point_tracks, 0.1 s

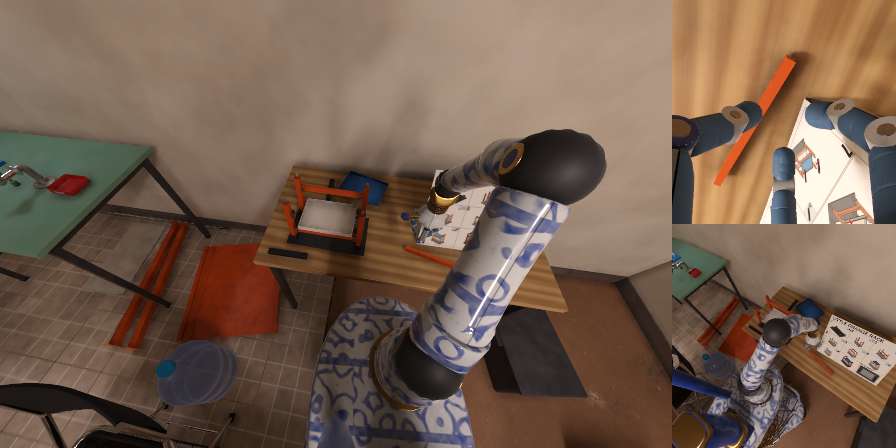R 306 37 804, 0 58 81, 41 -74 53, 36, tips 0 -26 147, 22 13 147, -22 13 147. Base. Camera 1555, 0 -59 -81
0: (432.1, 212.5, 0.706)
1: (418.6, 239.4, 0.789)
2: (421.9, 227.5, 0.818)
3: (0.000, -0.026, 0.147)
4: (0.022, 0.013, 0.147)
5: (-0.022, 0.013, 0.147)
base: (0.000, 0.000, 0.000)

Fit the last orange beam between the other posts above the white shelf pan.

0: (435.7, 216.1, 0.711)
1: (421.9, 242.4, 0.794)
2: (425.0, 230.5, 0.823)
4: (0.022, 0.014, 0.146)
